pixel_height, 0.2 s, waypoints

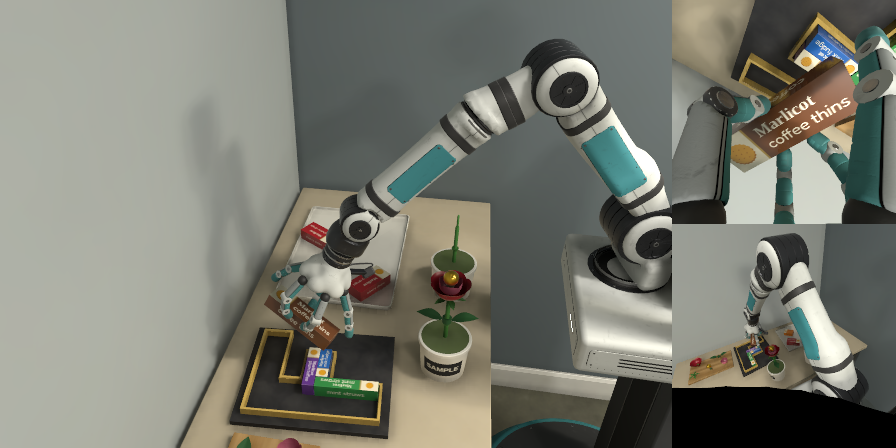R -88 847 911, -45 89 -1, -43 -22 -88, 52, tips 0 -35 147, 96 -31 142, 20 27 147, -20 28 146, -95 -31 142. Base. Camera 1001, -2 57 82, 100 3 0

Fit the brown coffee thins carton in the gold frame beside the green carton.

R296329147503486489486t500505498i500500500m498496499r501495499l500500500 B500500500
